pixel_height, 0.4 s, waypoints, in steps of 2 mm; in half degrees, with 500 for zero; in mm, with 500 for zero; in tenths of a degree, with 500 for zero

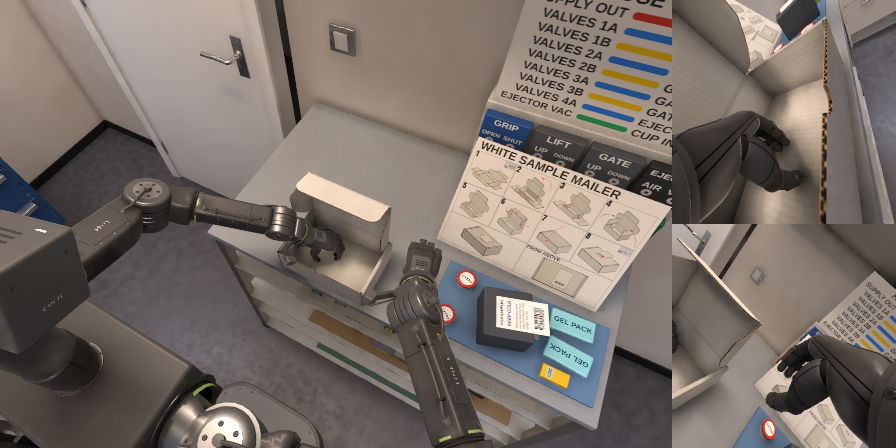R 122 778 405, 10 93 36, 24 -38 89, 30, tips 13 18 105, 18 60 105, 3 61 105, -10 61 102, -23 63 92. L -73 1003 545, 0 100 0, -99 0 -15, 36, tips 13 -15 105, 17 -63 105, 3 -64 105, -11 -64 102, -23 -65 92. Base. Camera 1838, -4 84 55, 100 5 0

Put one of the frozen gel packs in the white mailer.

R413262530500500500500t500500500i500500500m500500500l500500500 L325257415500500500504t497505500i501499500m500497500r500498500l500498500 B500500500
